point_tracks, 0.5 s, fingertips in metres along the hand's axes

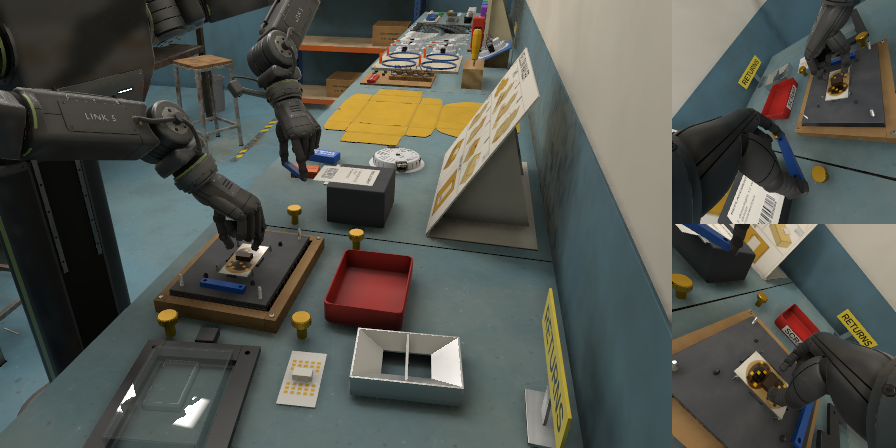R -144 29 811, 0 88 48, 99 6 -10, 15, tips 13 20 105, 13 59 105, 5 36 62, -9 33 55, -18 33 50. L -74 -100 942, 1 88 47, -50 -40 77, 43, tips 13 -1 104, 13 -76 106, 6 -38 53, -8 -36 47, -18 -35 43. Base. Camera 473, -1 -88 -47
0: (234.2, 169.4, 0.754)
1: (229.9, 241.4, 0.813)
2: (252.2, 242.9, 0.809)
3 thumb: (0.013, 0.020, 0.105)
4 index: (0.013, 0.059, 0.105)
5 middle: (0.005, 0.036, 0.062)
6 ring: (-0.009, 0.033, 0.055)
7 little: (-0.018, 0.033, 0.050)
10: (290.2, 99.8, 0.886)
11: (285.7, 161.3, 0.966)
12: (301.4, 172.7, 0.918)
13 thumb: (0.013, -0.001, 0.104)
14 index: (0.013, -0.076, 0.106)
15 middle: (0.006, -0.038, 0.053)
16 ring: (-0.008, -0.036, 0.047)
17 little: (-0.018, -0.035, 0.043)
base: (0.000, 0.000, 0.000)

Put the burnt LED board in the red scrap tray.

0: (236.5, 179.6, 0.766)
1: (232.8, 249.3, 0.827)
2: (254.2, 252.3, 0.818)
3 thumb: (0.013, 0.020, 0.104)
4 index: (0.013, 0.060, 0.105)
5 middle: (0.005, 0.037, 0.063)
6 ring: (-0.009, 0.034, 0.055)
7 little: (-0.018, 0.033, 0.049)
10: (290.6, 100.0, 0.885)
11: (287.8, 162.6, 0.960)
12: (299.7, 171.4, 0.924)
13 thumb: (0.014, -0.018, 0.104)
14 index: (0.014, -0.059, 0.105)
15 middle: (0.006, -0.037, 0.053)
16 ring: (-0.008, -0.036, 0.046)
17 little: (-0.018, -0.034, 0.044)
